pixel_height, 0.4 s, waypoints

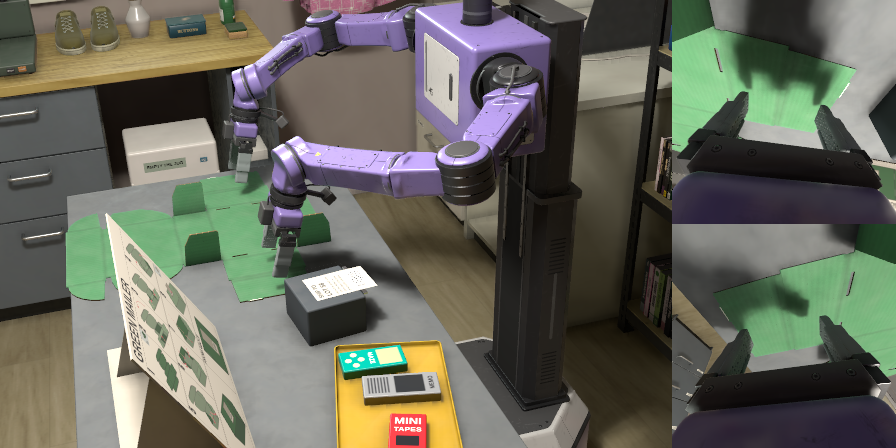R -272 879 1939, -21 97 -15, 26 -9 -96, 94. L -161 879 1529, -26 97 2, 26 9 -96, 94. Base. Camera 923, -2 47 88, 100 5 0

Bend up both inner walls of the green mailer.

R231177016502500502500 L271276016496500501500 B500500500
